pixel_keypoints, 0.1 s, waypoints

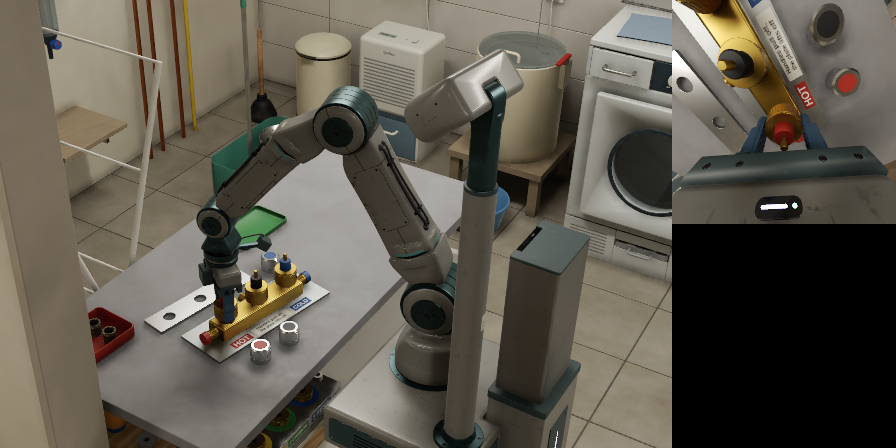R -226 171 2136, -1 84 55, 37 51 -77, 46. Base. Camera 1387, 0 -84 -55

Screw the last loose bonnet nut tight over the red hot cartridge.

R386552500385612498394636502 B500500500
